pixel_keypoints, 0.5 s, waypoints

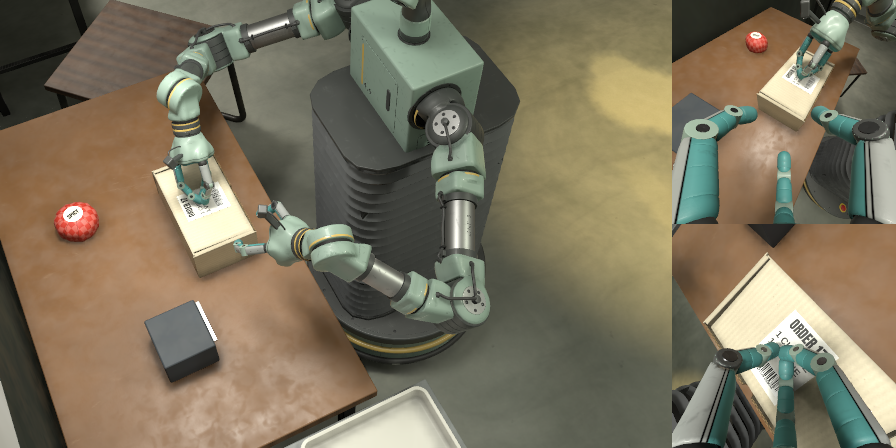R -299 -58 1785, 12 91 39, -65 -22 73, 2, tips 0 -14 146, 3 -1 145, -7 7 143. L -154 24 1590, -62 -8 78, 18 -98 4, 70, tips 0 43 147, 37 -21 146, -37 -21 147. Base. Camera 1553, 0 -56 -83

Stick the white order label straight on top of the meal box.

R360398494373477493366473496t500502499i499500499m498502502 L456526500426482500417553500t500500500i500500500m500500500 B500500500
